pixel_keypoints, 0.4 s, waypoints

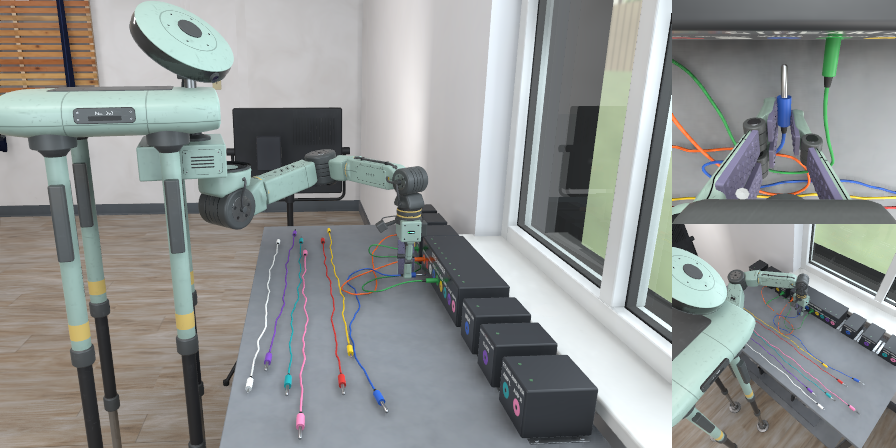R 189 124 1490, 0 96 29, 6 29 -96, 12. Base. Camera 597, 0 -96 -29

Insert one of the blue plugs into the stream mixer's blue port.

R579503501576565497577569505 B500500500
